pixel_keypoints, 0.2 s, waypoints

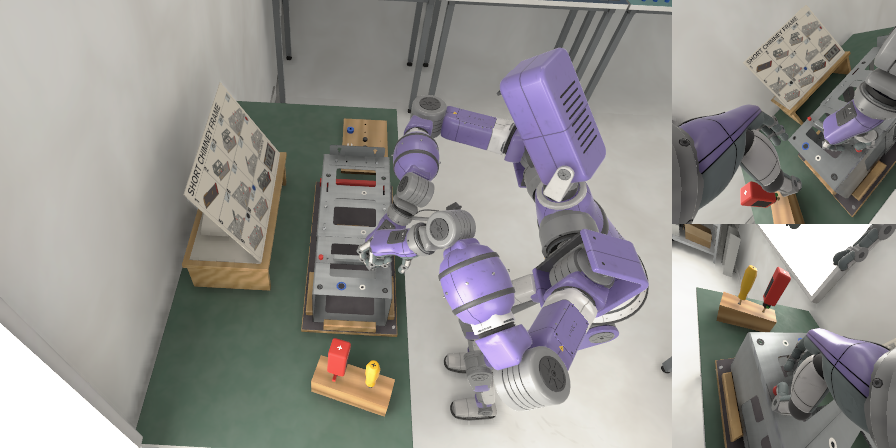R 117 101 1266, -3 62 79, -74 51 -43, 10, tips 17 29 107, 18 65 108, 6 44 74, -10 40 66. L 109 86 1077, -5 62 78, 94 30 -18, 60, tips 15 -9 124, 24 -84 125, 6 -84 125, -10 -40 66. Base. Camera 1211, 3 -62 -78

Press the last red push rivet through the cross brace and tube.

R548519507549554507539565505t500500500i499500500m500500500r500500500 L556507500566566499530547501t500500500i500500500m500500500r500500500 B500500500
